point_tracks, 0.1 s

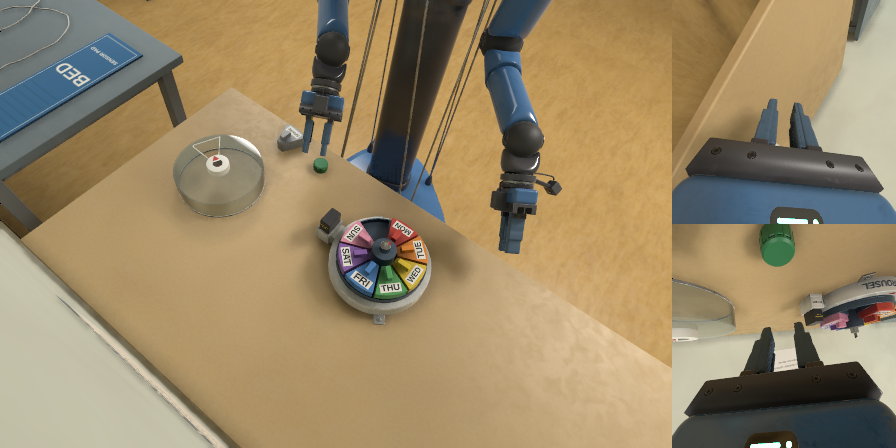R -49 -171 1001, -18 98 12, 98 19 -4, 30. L 365 48 921, -9 99 10, 4 10 -99, 21. Base. Camera 1677, 7 -52 -85
0: (323.2, 95.5, 0.988)
1: (303.1, 146.3, 1.002)
2: (324.4, 150.3, 1.001)
10: (515.5, 188.8, 0.909)
11: (512.5, 247.2, 0.901)
12: (504.2, 244.2, 0.941)
base: (0.000, 0.000, 0.000)

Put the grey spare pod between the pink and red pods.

0: (322.1, 84.7, 1.010)
1: (294.4, 130.4, 1.031)
2: (313.5, 137.8, 1.023)
10: (515.5, 188.9, 0.909)
11: (512.5, 247.3, 0.901)
12: (504.1, 244.3, 0.941)
